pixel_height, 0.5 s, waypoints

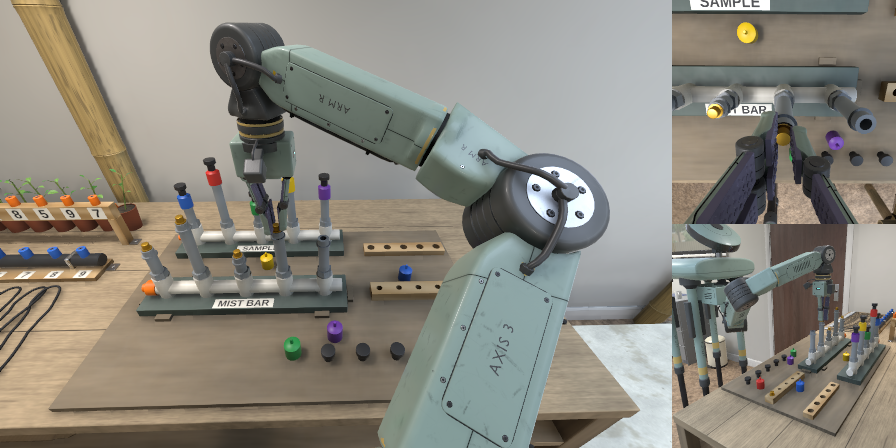R -105 275 399, 0 100 1, 100 0 2, 10. Base. Head 0 35. Camera 489, 0 58 82, 100 0 0

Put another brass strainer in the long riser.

R275219213500500500513 B500500500 E501499
